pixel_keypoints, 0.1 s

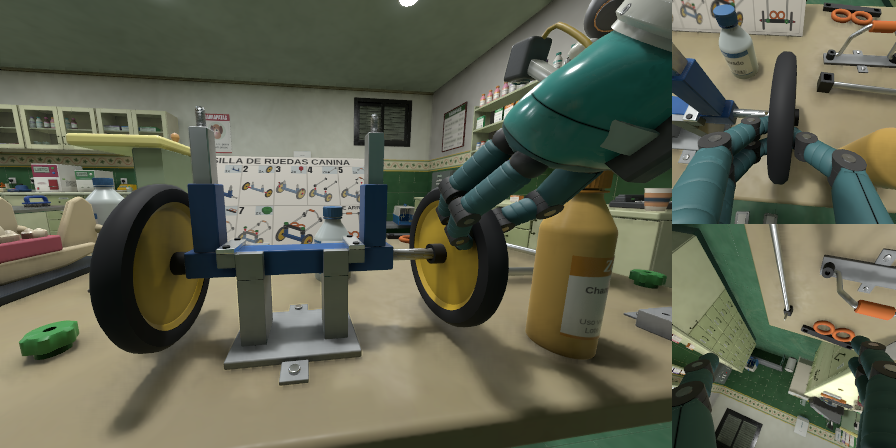R 391 -129 455, 18 57 80, -92 39 -7, 126, tips 0 -75 146, 12 74 147, -12 74 147. L 134 4 219, -14 58 80, 99 1 17, 2, tips 0 7 145, 12 -12 146, -12 -12 146. Base. Head -8 9. Camera 1075, 0 -99 -15

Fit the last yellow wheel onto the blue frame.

R728315500t500500500i500500500m500500500 L765318484637505489622506493t500473483i500524487m500524488 B500500500
